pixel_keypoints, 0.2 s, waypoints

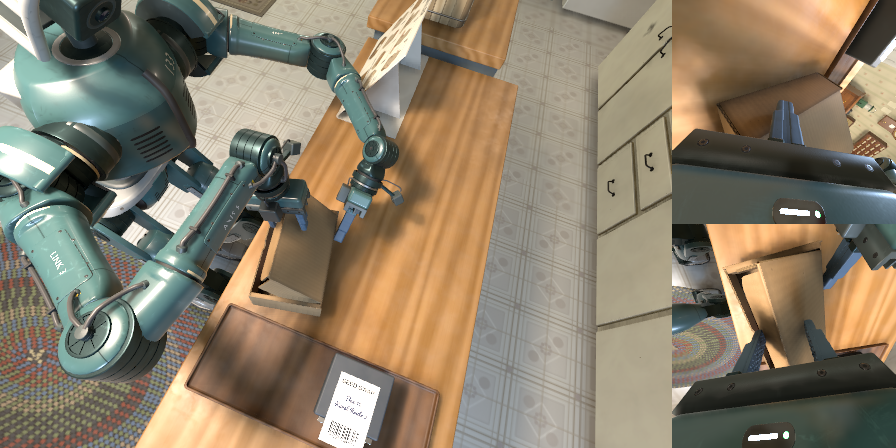R -97 -4 685, 11 50 86, 98 9 -18, 55. L 9 27 775, -42 86 28, -6 28 -96, 0. Base. Camera 762, 9 -46 -88

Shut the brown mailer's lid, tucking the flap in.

R426456546436504538465505528 L525447500502518500503514500 B500500500
